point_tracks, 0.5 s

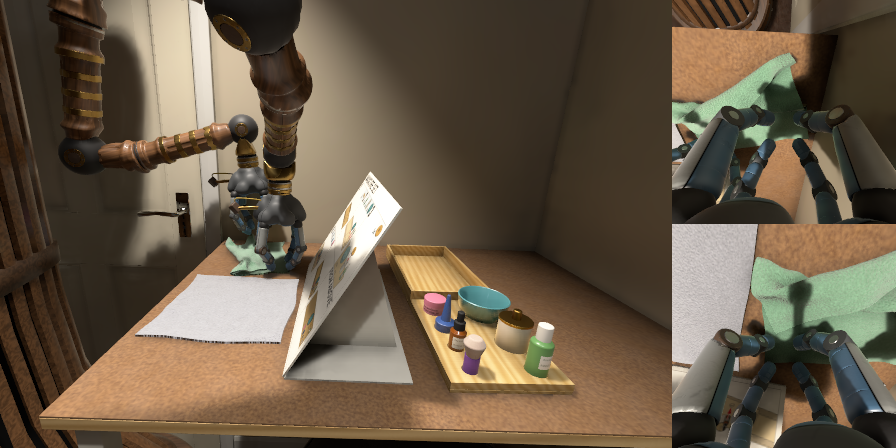R -148 96 847, -4 96 27, 51 -21 83, 44, tips 0 -32 179, 31 0 179, 0 32 179, -31 0 179. L -239 6 977, 6 95 31, -73 -16 66, 45, tips 0 32 179, 32 0 179, 0 -32 178, -32 0 179. Base. Camera 349, 4 -96 -27
0: (278.9, 215.3, 0.815)
1: (270.8, 263.1, 0.821)
2: (286.8, 255.8, 0.874)
3: (0.000, -0.032, 0.179)
4: (0.031, 0.000, 0.179)
5: (0.000, 0.032, 0.179)
6: (-0.031, 0.000, 0.179)
10: (250.7, 186.2, 0.940)
11: (250.5, 223.3, 0.998)
12: (262.6, 226.9, 0.955)
13: (0.000, 0.032, 0.179)
14: (0.032, 0.000, 0.179)
15: (0.000, -0.032, 0.178)
16: (-0.032, 0.000, 0.179)
base: (0.000, 0.000, 0.000)

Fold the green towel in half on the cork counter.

0: (277.5, 218.1, 0.817)
1: (269.4, 265.8, 0.822)
2: (285.5, 258.4, 0.875)
4: (0.032, 0.000, 0.179)
10: (273.1, 201.3, 0.964)
11: (267.6, 236.7, 1.018)
12: (279.8, 241.9, 0.974)
